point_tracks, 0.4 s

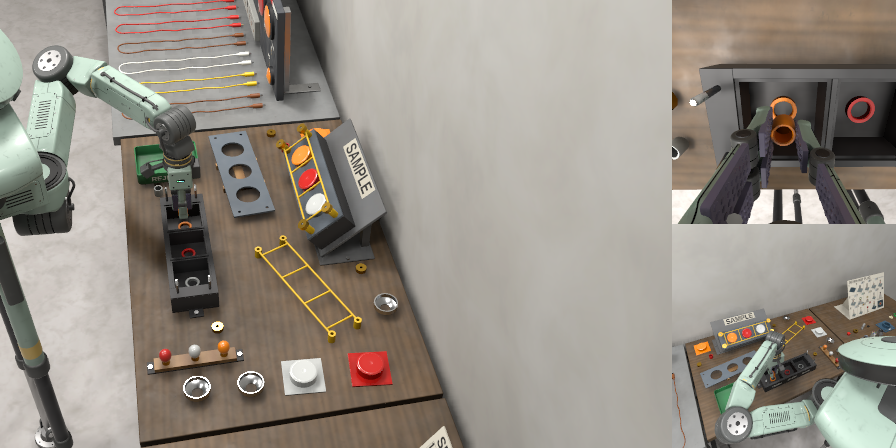R -364 -38 1946, -6 72 69, 22 69 -69, 20. Base. Camera 1423, 6 -72 -70
0: (178.1, 168.1, 1.863)
1: (180.9, 201.2, 1.960)
2: (182.4, 212.5, 1.932)
base: (0.000, 0.000, 0.000)

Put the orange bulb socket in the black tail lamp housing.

0: (179.4, 181.1, 1.891)
1: (182.3, 214.1, 1.986)
2: (183.5, 223.3, 1.963)
